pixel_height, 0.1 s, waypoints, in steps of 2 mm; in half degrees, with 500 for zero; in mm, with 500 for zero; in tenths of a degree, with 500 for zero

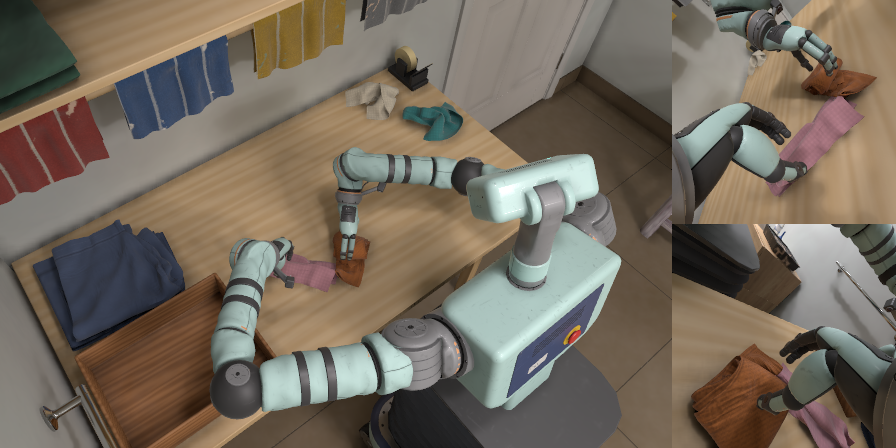R 49 1184 737, -2 99 -15, -13 -15 -98, 56, tips 12 5 104, 18 74 105, 3 73 105. L -106 1140 656, 0 100 0, -33 0 -94, 37, tips 13 -14 104, 18 -64 105, 3 -64 105. Base. Camera 2052, 1 83 56, 100 -2 0

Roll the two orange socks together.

R353230432500508500501t500499500i500500500m500500500 L282264456501498500500t500500500i500500500m500500500 B500500500
